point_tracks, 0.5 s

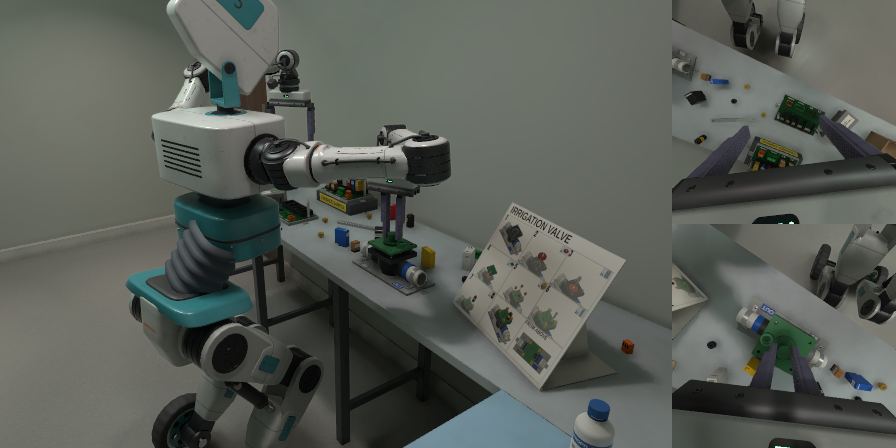R 151 26 1295, 2 93 36, -83 -18 52, 26. L -145 -271 1606, 2 93 37, -91 -14 38, 128. Base. Camera 616, -2 -93 -36
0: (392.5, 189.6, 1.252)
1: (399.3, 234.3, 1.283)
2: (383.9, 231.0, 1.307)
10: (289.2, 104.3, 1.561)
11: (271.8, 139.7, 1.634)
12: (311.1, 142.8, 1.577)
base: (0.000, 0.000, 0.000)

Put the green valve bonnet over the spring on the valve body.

0: (392.3, 192.8, 1.254)
1: (397.8, 236.9, 1.288)
2: (385.0, 234.1, 1.308)
10: (289.2, 104.2, 1.561)
11: (271.7, 139.6, 1.634)
12: (311.0, 142.8, 1.577)
